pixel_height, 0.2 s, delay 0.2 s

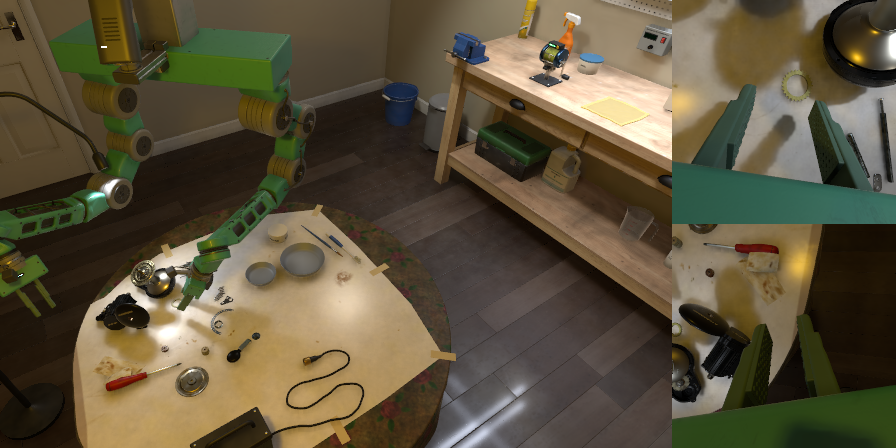R -732 945 717, 44 82 -36, -64 0 -77, 26. L -462 1103 883, -53 85 -4, -8 0 100, 54. Base. Camera 1133, 0 67 75, 100 0 0

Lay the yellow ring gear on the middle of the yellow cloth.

R046311189500500500500 L180299030501506502494 B500500500
